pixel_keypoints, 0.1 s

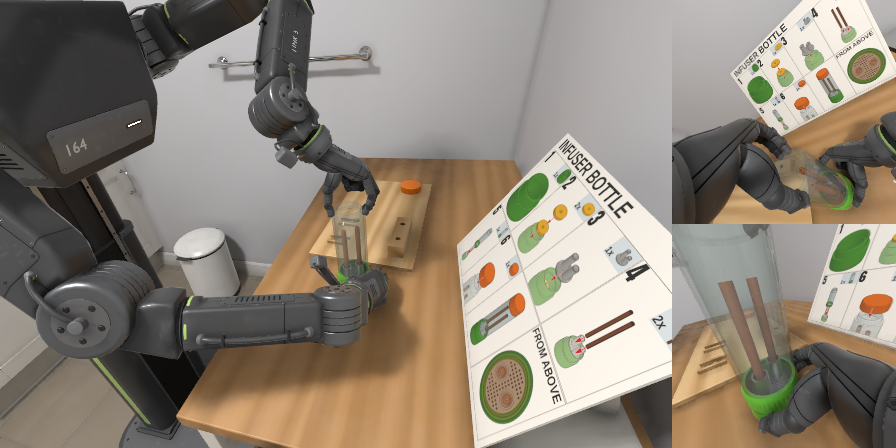R 42 117 641, -25 18 95, 91 -29 29, 56, tips 12 3 104, 20 72 105, 5 71 106, -9 36 47, -19 36 42. L 27 -27 556, 8 83 55, -99 11 -2, 47, tips 13 -3 104, 20 -62 105, 5 -64 106, -8 -33 55, -18 -33 50. Base. Camera 471, -8 -83 -55

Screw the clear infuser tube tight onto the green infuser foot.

R542585501507593504533577498t503534494i499483498m500485497r500499500l500500500 L509378502501473522526483477t501465494i499518495m500517494r500500498l500500498
